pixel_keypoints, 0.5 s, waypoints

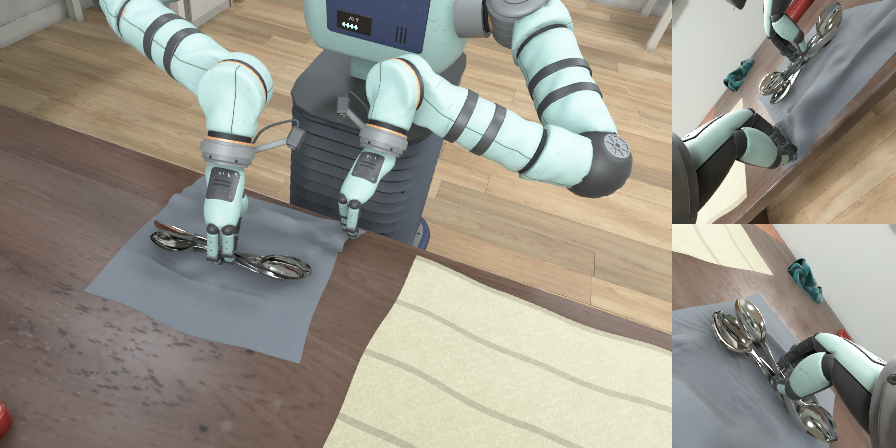R -138 34 658, -10 71 70, -15 68 -71, 5, tips 13 32 103, 18 50 104, 4 48 103. L 21 1 729, -9 71 69, 37 -62 69, 0, tips 12 -36 104, 17 -42 105, 4 -43 105. Base. Camera 519, 9 -71 -70

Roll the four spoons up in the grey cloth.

R393422513400520509396536514t500504499i500496499m500498499 L524400501t502496499i500503499m500500500
